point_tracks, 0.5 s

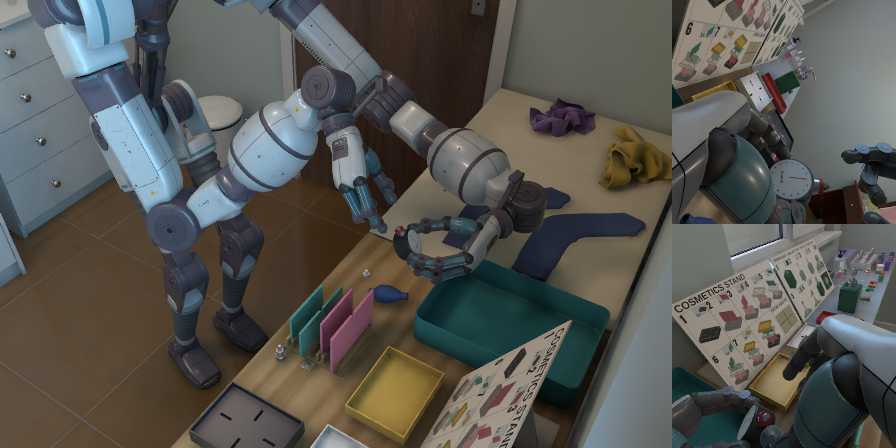R 91 -26 1228, 55 73 42, -29 63 -72, 41, tips 25 20 149, 26 104 153, 7 60 122. L 158 40 1267, -100 -4 6, 7 -82 56, 47, tips 22 -23 153, 30 -93 154, 6 -89 154. Camera 1769, 0 -76 -65
0: (348.9, 160.3, 1.178)
1: (386.9, 199.4, 1.250)
2: (379.3, 219.4, 1.206)
3: (0.025, 0.020, 0.149)
4: (0.026, 0.104, 0.153)
5: (0.007, 0.060, 0.122)
10: (478.8, 246.2, 1.260)
11: (416.3, 229.1, 1.286)
12: (416.4, 258.3, 1.249)
13: (0.022, -0.023, 0.153)
14: (0.030, -0.093, 0.154)
15: (0.006, -0.089, 0.154)

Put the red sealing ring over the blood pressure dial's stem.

0: (348.8, 160.3, 1.178)
1: (391.4, 187.3, 1.278)
2: (374.0, 232.8, 1.178)
3: (0.022, -0.013, 0.152)
4: (0.034, 0.129, 0.154)
5: (0.009, 0.131, 0.154)
10: (478.7, 246.1, 1.260)
11: (416.2, 232.1, 1.282)
12: (416.3, 254.9, 1.253)
13: (0.026, -0.062, 0.142)
14: (0.029, -0.066, 0.148)
15: (0.007, -0.077, 0.150)
